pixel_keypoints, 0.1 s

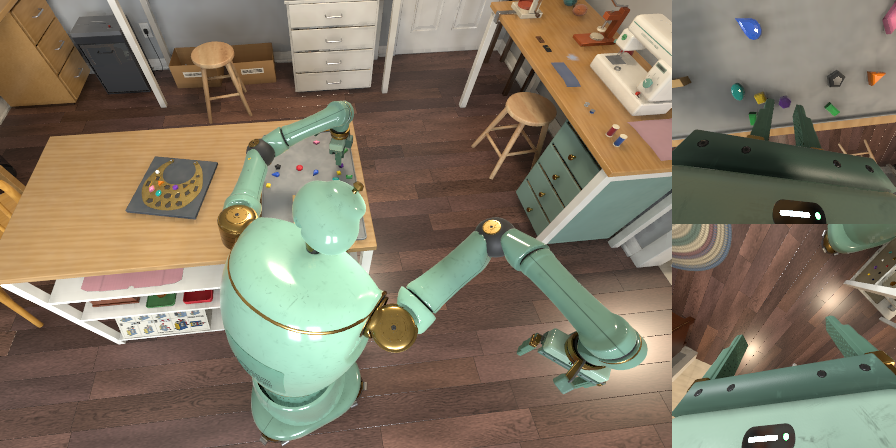R 471 314 772, -1 55 84, -83 -47 30, 110. L 15 -244 1305, 1 55 84, 27 -81 52, 28. Base. Camera 1009, 0 -54 -84

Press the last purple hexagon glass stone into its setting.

R742690499 L505367505507397504502410505 B500500500
